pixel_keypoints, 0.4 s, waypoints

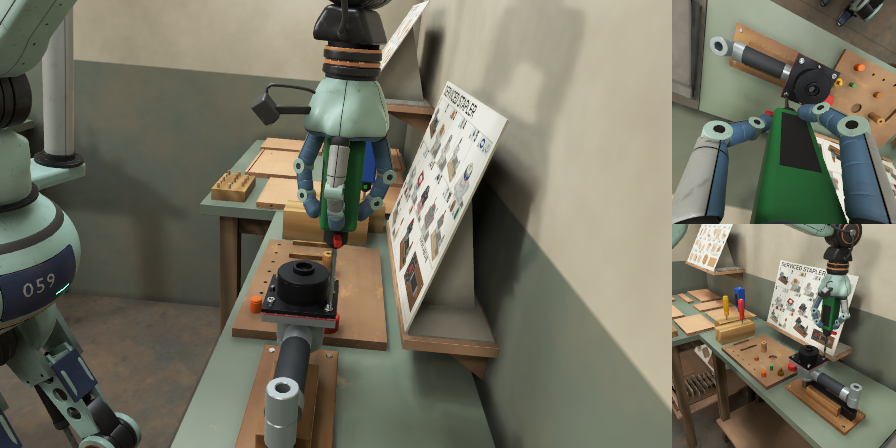R 5 -13 581, -7 93 36, 17 -35 92, 37, tips 0 -22 145, 30 8 145, -20 18 145. Base. Camera 466, 8 -93 -37

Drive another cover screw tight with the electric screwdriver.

R512317498504487511501467487t500521490i456494477m529473476 B500500500
